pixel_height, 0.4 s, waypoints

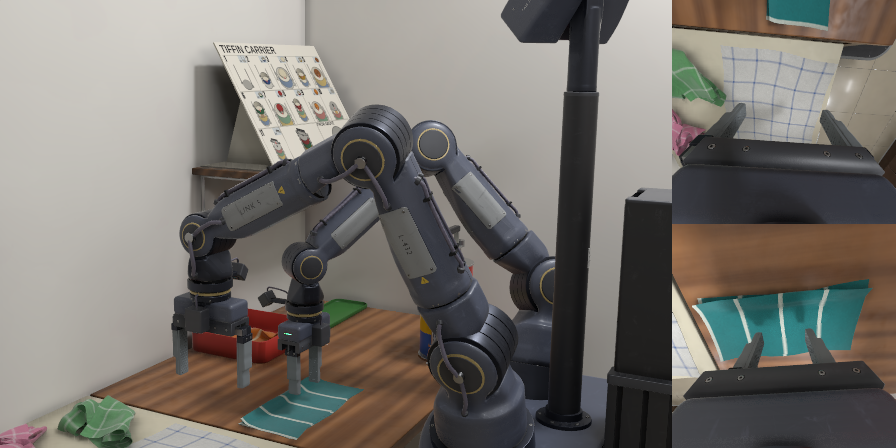R -54 577 1507, 0 100 0, 49 0 87, 60. L -191 478 1287, 0 100 0, 87 0 -48, 108. Base. Camera 625, 0 18 98, 100 -1 0

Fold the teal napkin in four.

R303398014500500500500 L211371147 B500500500
